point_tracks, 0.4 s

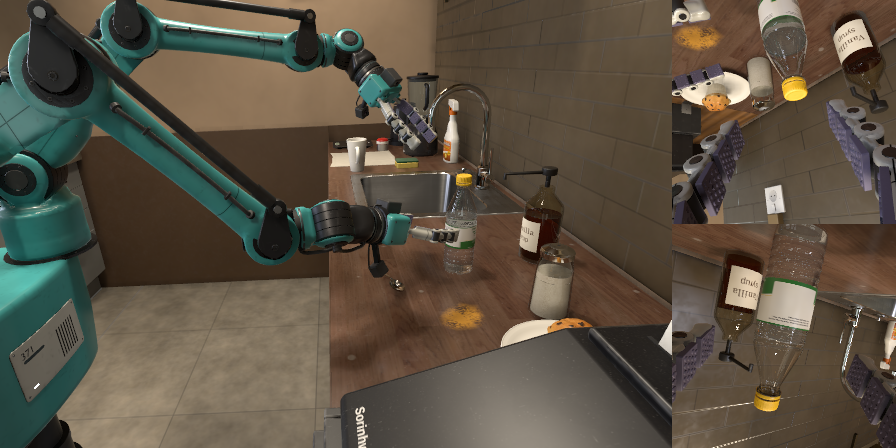R 189 6 832, 77 2 64, -62 -26 74, 104. L 178 -182 874, 61 78 -14, 58 -32 75, 70. Camera 447, -4 -93 -36
0: (388.6, 224.8, 0.755)
1: (455.2, 234.7, 0.786)
2: (406.4, 218.1, 0.878)
10: (384.0, 94.2, 0.890)
11: (428.6, 132.9, 0.907)
12: (410.1, 140.1, 0.840)

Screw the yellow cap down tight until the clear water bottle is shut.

0: (387.9, 224.8, 0.753)
1: (454.7, 234.8, 0.785)
2: (405.8, 218.2, 0.877)
10: (383.6, 94.0, 0.891)
11: (428.0, 132.8, 0.908)
12: (409.5, 139.9, 0.841)
